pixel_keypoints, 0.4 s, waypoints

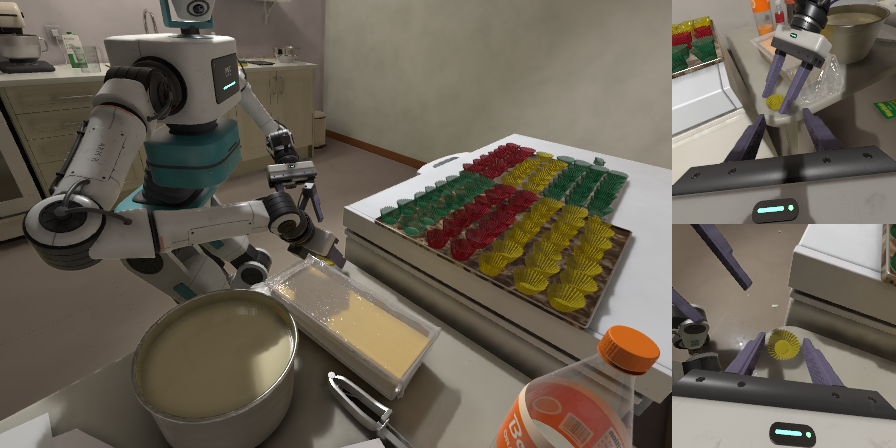R -21 81 823, 31 39 87, 84 31 -44, 69. L -80 -12 864, 31 88 -36, -92 17 -36, 69. Camera 522, 5 -85 -52

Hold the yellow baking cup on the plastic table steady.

R473521499477538497505555501 L457435501452496500484487500
